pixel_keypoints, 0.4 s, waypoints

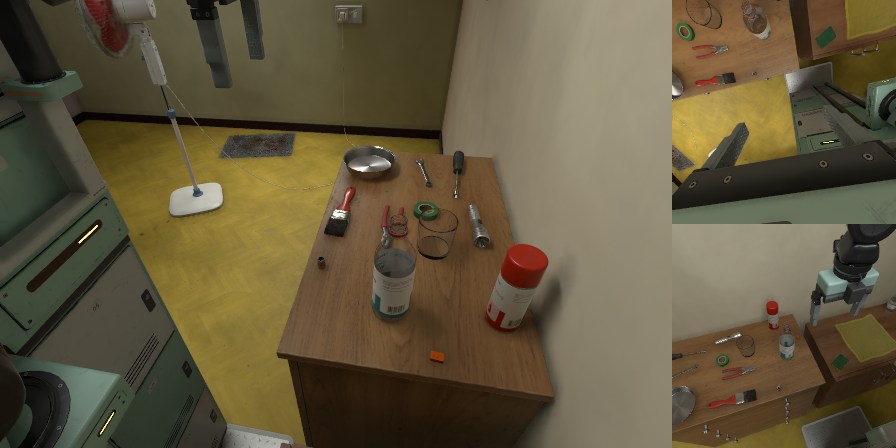R -123 -209 476, 3 77 64, -19 63 -75, 105. Camera 679, -3 -77 -64

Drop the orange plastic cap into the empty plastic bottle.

R480236576487361513477389628
